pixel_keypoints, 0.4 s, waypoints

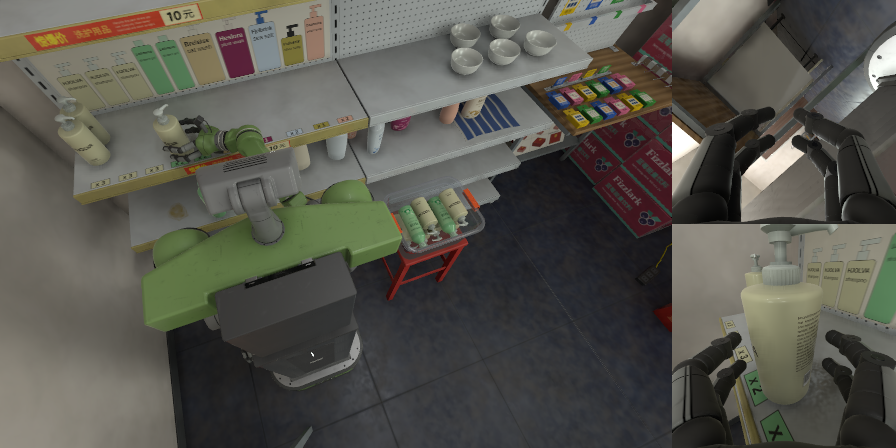R -501 -269 1005, -97 -8 24, 19 -86 47, 94, tips 19 -55 147, 18 55 147, -18 55 147, -18 -55 147. L -327 556 1303, 20 94 -29, 65 9 75, 20, tips 18 18 146, 18 -18 147, -18 -18 147, -18 18 147. Base. Camera 1863, 0 -47 -88

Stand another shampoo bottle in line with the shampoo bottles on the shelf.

R360384458325391503355357497t500500500i500501500m500500500r500500500 L417654500423697496417699504t500500500i500501500m500500500r500500500 B500500500
